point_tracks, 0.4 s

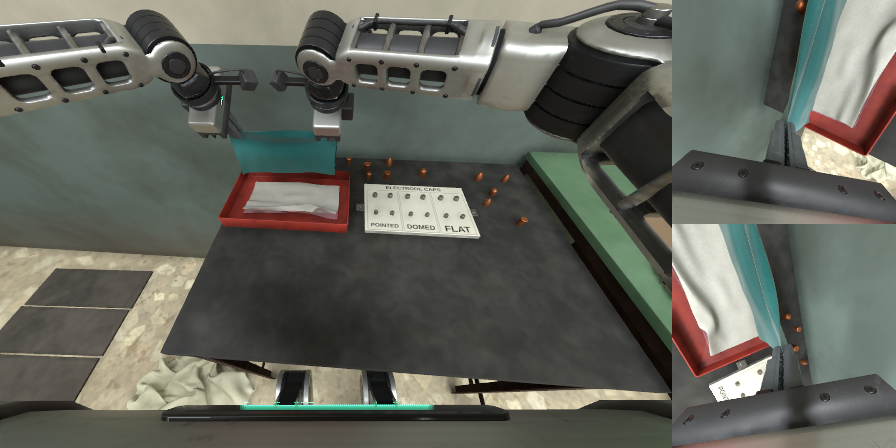R -11 -201 500, 3 12 99, 4 -99 12, 3. L -226 -209 506, 2 12 99, -4 99 -12, 2. Base. Head 0 52. Camera 459, 0 -61 -79
0: (326.8, 96.2, 0.381)
1: (329.9, 137.8, 0.499)
2: (330.3, 128.2, 0.501)
10: (202.6, 93.7, 0.387)
11: (234.5, 135.2, 0.505)
12: (235.4, 125.8, 0.508)
base: (0.000, 0.000, 0.000)
head: (-0.001, 0.909)

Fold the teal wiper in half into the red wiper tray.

0: (328.1, 96.2, 0.381)
1: (330.8, 137.8, 0.499)
2: (331.2, 128.1, 0.502)
10: (204.0, 93.4, 0.388)
11: (235.4, 134.6, 0.506)
12: (236.3, 125.9, 0.508)
base: (0.000, 0.000, -0.003)
head: (-0.002, 0.907)
